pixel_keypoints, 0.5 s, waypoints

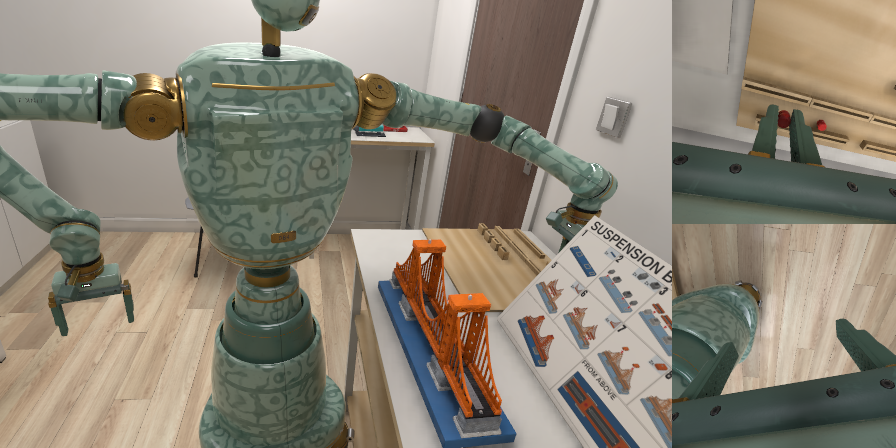R -491 202 862, -5 90 44, -91 13 -38, 110. L 555 98 1011, -5 90 44, -13 -45 89, 14. Base. Camera 1376, 5 -90 -44

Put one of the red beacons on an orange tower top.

R251571500 L698474456682540456688548461 B500500500
